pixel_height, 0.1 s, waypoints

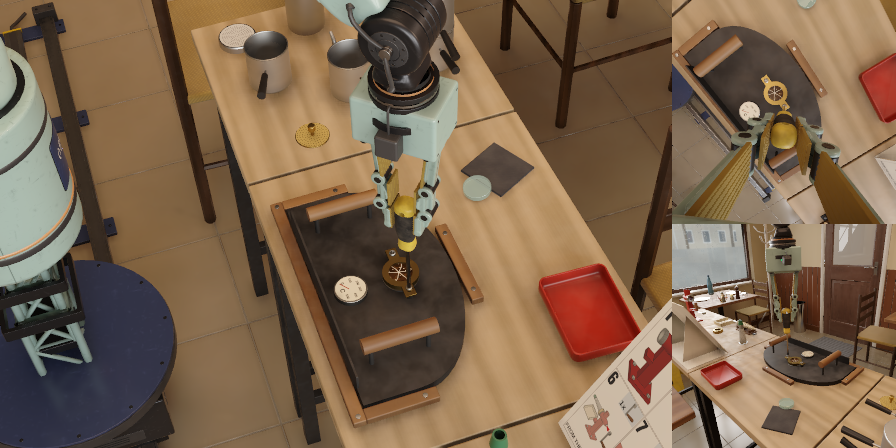R 22 1197 1024, 0 100 0, 90 0 -43, 31. Camera 1411, -5 76 64, 100 6 0

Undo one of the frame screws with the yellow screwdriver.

R406213212500441500489
